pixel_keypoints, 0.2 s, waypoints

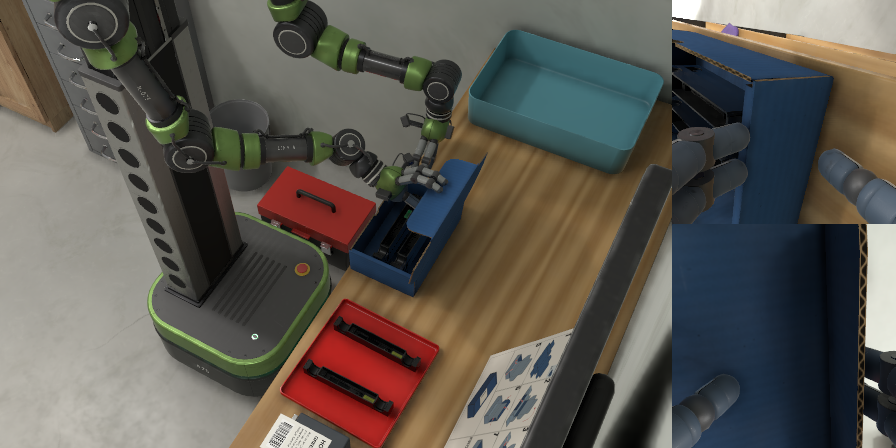R 221 -55 1689, 84 30 -45, -17 -64 -75, 60, tips 0 -34 145, 12 42 147, -12 43 147. L 202 -114 1881, -26 95 19, 33 -10 94, 40, tips 0 29 145, 12 -28 147, -12 -28 147. Base. Camera 1522, -5 -59 -80

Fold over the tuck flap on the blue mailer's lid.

R552438502602484506598441500t500490501i500504500m500504500 L598353499586426496582427503t500500500i500506499m500508499 B500500501
